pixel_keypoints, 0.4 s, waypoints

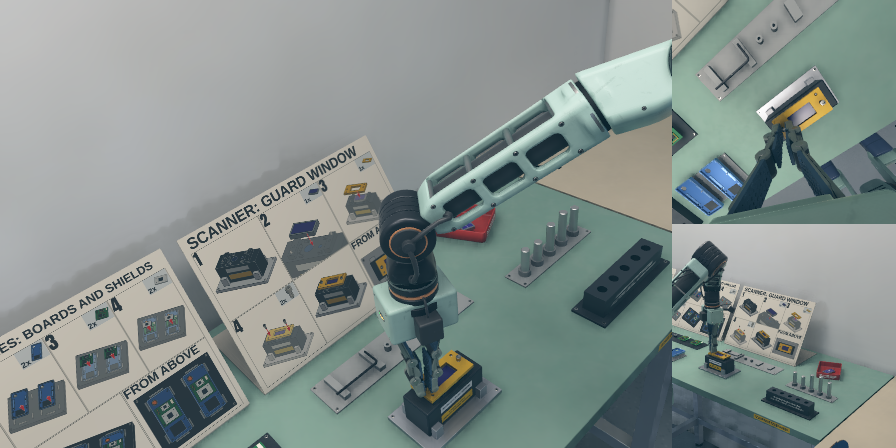R 129 227 858, 16 80 57, 94 -30 16, 7. Camera 793, -16 -80 -57

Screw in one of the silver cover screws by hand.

R580644500580726510592735492
